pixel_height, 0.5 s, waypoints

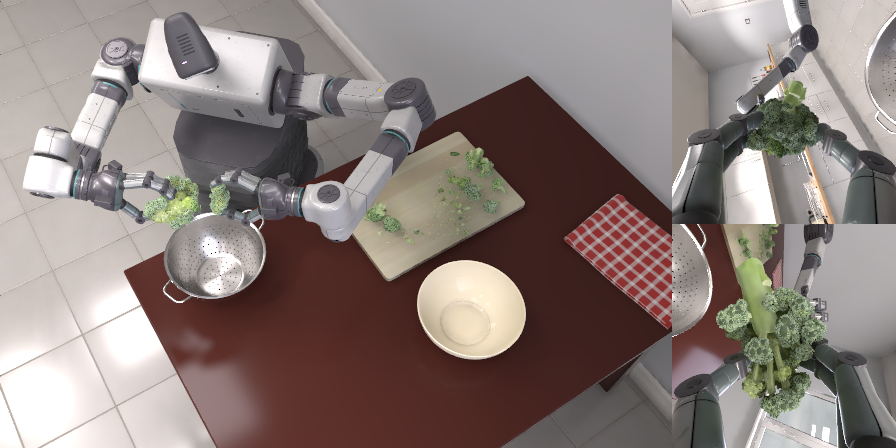R -325 1197 846, 97 24 -5, 25 -94 25, 43, tips 0 -40 145, 12 18 147, -12 23 146. L -217 1216 873, -96 17 20, 9 94 -32, 57, tips 0 43 145, 12 -28 146, -12 -35 146. Camera 1587, 1 83 55, 100 -2 0

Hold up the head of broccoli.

R165199390501500499485t500534490i500472487m500474490 L221194371500500500485t500465491i500524492m500525494
